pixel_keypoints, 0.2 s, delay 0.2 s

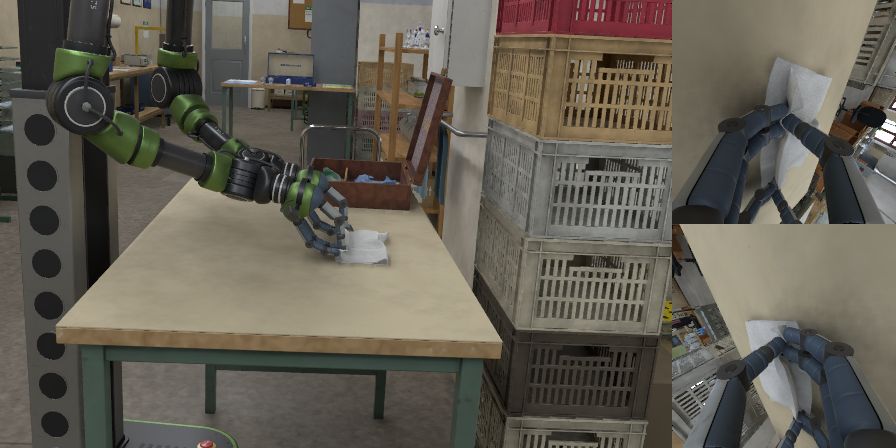R 2 43 1480, 63 77 13, -77 57 29, 0, tips 0 -6 147, 12 8 147, -12 5 147. L 10 7 1623, 63 77 13, 78 -61 -15, 0, tips 0 7 145, 12 -5 147, -12 -5 147. Base. Camera 1286, 5 -97 -25

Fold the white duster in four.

R469457498503530500494536500t500517491i500486494m500488495 L476437499508502501497511501t500485492i500512495m500512494 B500500500
